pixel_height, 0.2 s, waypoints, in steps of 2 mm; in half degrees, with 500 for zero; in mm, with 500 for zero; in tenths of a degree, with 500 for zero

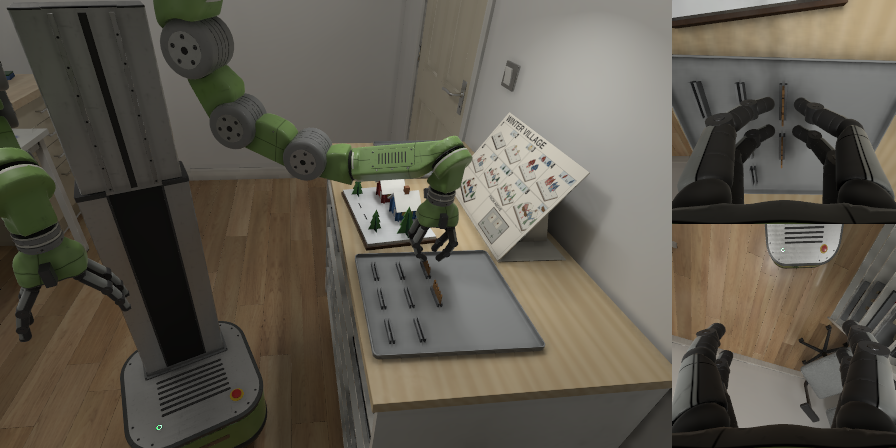R -433 517 467, 0 100 0, 89 0 46, 126, tips 18 -74 147, 18 74 147, -18 74 147, -18 -74 147. L 247 597 753, 0 100 0, 100 0 8, 21, tips 19 18 146, 18 -19 147, -18 -18 146, -18 19 146. Base. Camera 1524, 1 57 82, 100 -3 0

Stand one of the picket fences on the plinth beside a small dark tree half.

R076311503 L428253461500500500495t500497500i500504500m500504500r500497500 B500500500
